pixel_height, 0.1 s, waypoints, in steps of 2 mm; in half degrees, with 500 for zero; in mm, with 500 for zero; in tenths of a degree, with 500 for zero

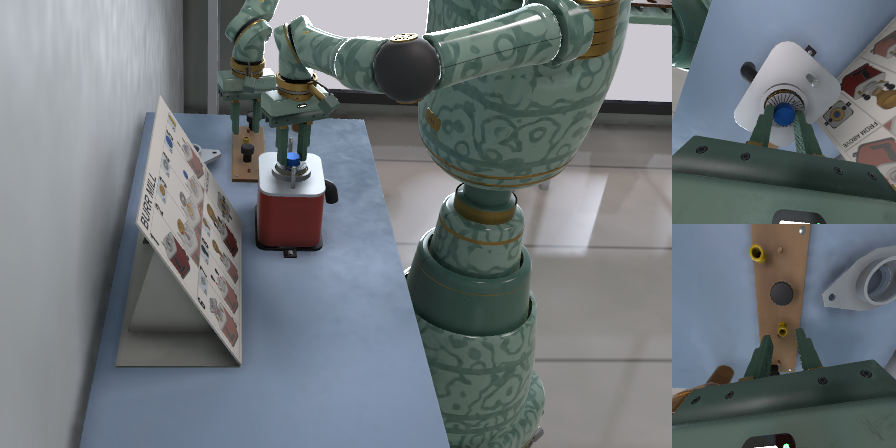R -120 839 1669, 0 100 0, -94 0 -35, 33. L -16 744 1385, 0 100 0, -87 0 -49, 28. Base. Camera 1677, 4 54 84, 100 -8 0

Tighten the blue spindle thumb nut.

R245126419 L291154466500561500494 B500500500
